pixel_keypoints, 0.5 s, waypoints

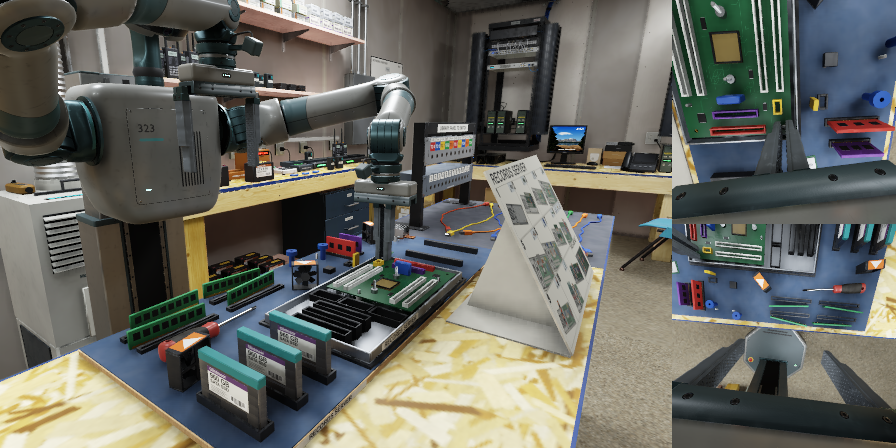R -209 -114 740, 0 97 24, -63 19 -75, 128. L 107 67 896, 0 97 24, -86 -12 49, 7. Camera 325, 0 -97 -24

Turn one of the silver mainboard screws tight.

R383307500 L547465500546541503547545497
